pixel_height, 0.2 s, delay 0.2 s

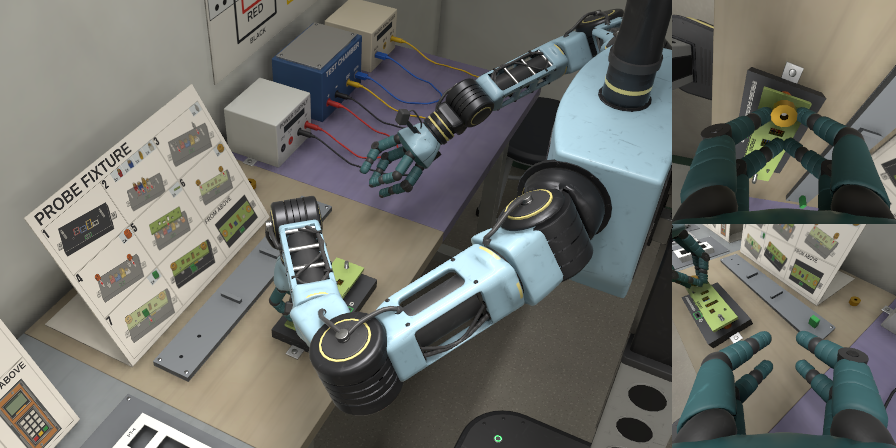R 73 967 1198, -77 57 -29, -36 0 93, 25, tips 19 -20 131, 19 20 131, -19 21 131, -19 -21 131. L -53 1016 923, 3 99 14, -99 0 16, 21, tips 18 19 131, 19 -19 131, -19 -6 127, -19 6 127. Base. Camera 1080, 0 67 74, 100 0 0

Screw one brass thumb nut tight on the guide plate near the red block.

R375178113500500500499m500500500r500500500 L312310065500599499485t500490497i500517493m500503499r500496499 B500500500
